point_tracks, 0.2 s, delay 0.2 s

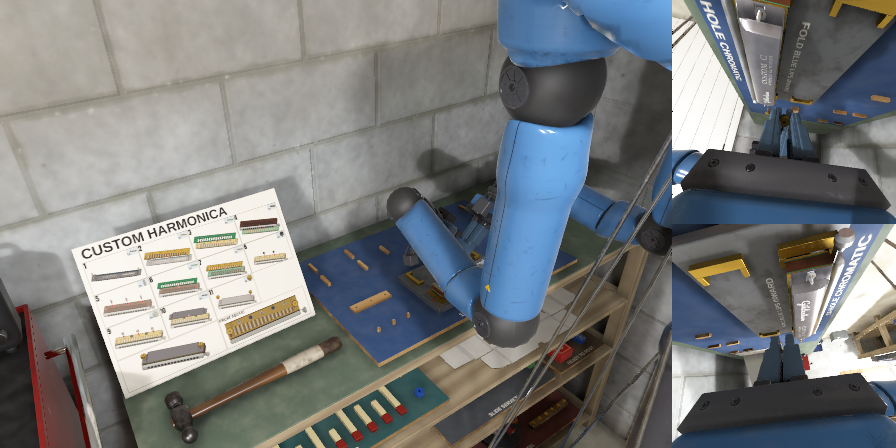R 304 54 1174, -57 82 5, 52 41 -74, 7. L 282 49 1155, 64 39 67, -53 -41 74, 15. Base. Camera 757, -5 -86 -51
0: (494.2, 204.0, 1.167)
1: (460.1, 243.3, 1.184)
2: (468.4, 248.5, 1.163)
10: (430.2, 224.2, 1.075)
11: (451.3, 240.8, 1.168)
12: (462.0, 247.5, 1.142)
base: (0.000, 0.000, 0.000)

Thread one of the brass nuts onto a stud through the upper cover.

0: (494.1, 204.1, 1.168)
1: (457.5, 241.8, 1.191)
2: (470.9, 250.2, 1.158)
10: (430.0, 224.3, 1.075)
11: (451.9, 241.3, 1.166)
12: (461.2, 247.2, 1.144)
